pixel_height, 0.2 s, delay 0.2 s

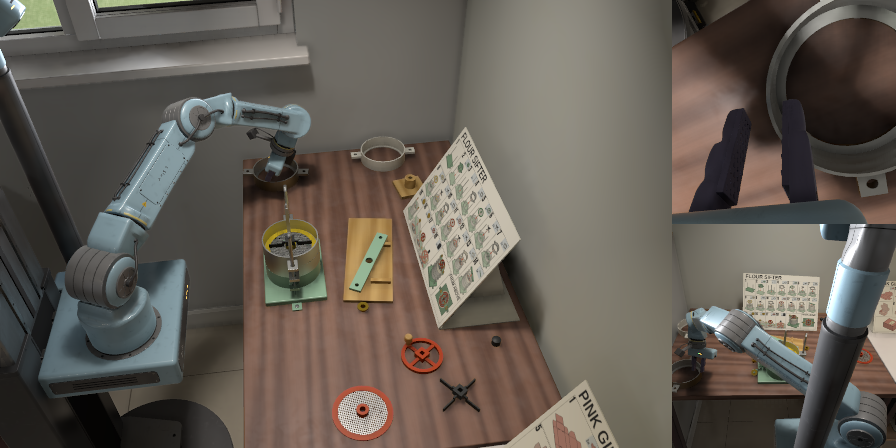R -228 1090 1456, -42 90 6, 13 0 99, 24. Camera 1153, -2 67 75, 100 4 0

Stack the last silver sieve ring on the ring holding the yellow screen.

R271176047500493499500
